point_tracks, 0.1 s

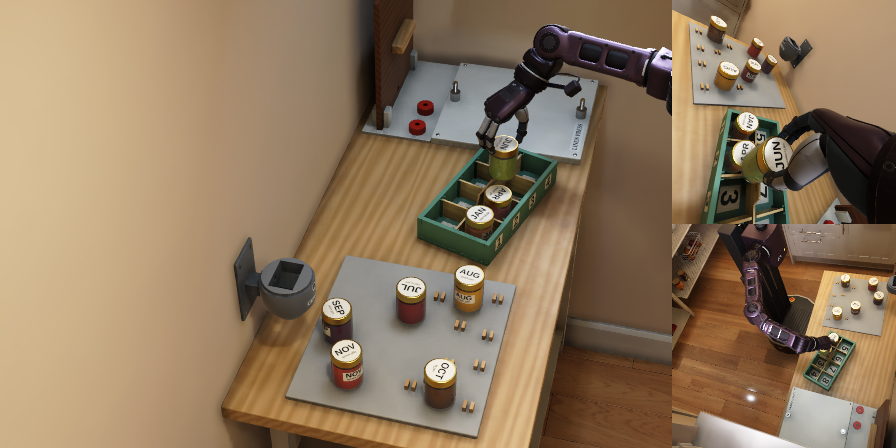R 307 -148 2020, 4 75 66, -92 29 -27, 46, tips 13 10 105, 20 69 105, 5 69 105, -8 34 48, -18 34 43. Base. Camera 1417, -4 -75 -66
0: (507.6, 87.0, 1.941)
1: (519.2, 136.8, 2.029)
2: (487.7, 146.6, 2.011)
3: (0.013, 0.010, 0.105)
4: (0.020, 0.069, 0.105)
5: (0.005, 0.069, 0.105)
6: (-0.008, 0.034, 0.048)
7: (-0.018, 0.034, 0.043)
base: (0.000, 0.000, 0.000)

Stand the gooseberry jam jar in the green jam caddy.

0: (519.0, 87.5, 1.975)
1: (526.8, 137.4, 2.061)
2: (502.6, 144.9, 2.047)
3: (0.014, 0.029, 0.102)
4: (0.019, 0.059, 0.104)
5: (0.005, 0.059, 0.103)
